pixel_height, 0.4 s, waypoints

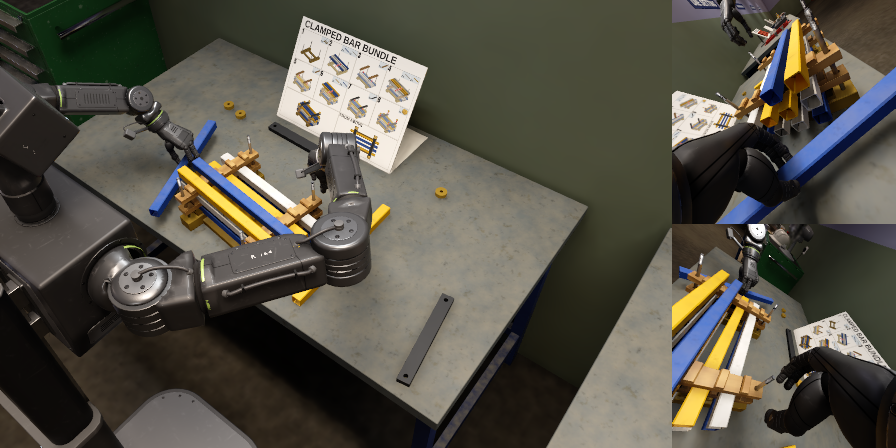R -60 990 997, 0 100 0, -33 0 94, 33, tips 13 17 104, 20 62 105, 5 63 106, -8 34 55, -18 33 50. L -435 1124 1217, 0 100 0, -96 0 28, 20, tips 12 -23 104, 20 -56 105, 5 -56 105, -8 -36 47, -18 -36 43. Base. Camera 1190, -2 75 66, 100 2 0

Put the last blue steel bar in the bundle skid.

R338222106500448501499t500500500i500500500m500501500r500500499l500500500 L178125202500491500485t501481494i499510497m499510496r500501500l500500500 B500500500
